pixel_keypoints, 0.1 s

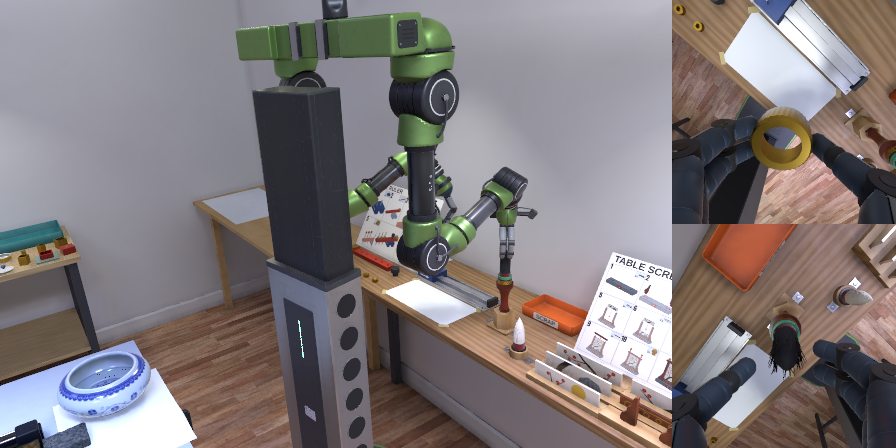R 506 75 1635, 8 94 34, -20 35 -92, 50, tips 0 -34 145, 12 34 146, -12 34 146. L 325 -12 1778, 1 93 37, 93 13 -34, 43, tips 0 30 145, 12 -31 146, -12 -30 146. Base. Camera 1735, -9 -94 -34

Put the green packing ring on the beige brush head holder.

R668506511666554508668567513t500500501i500499500m500499500 L600440500606494501591491499t500480494i500517496m500517496 B500500500
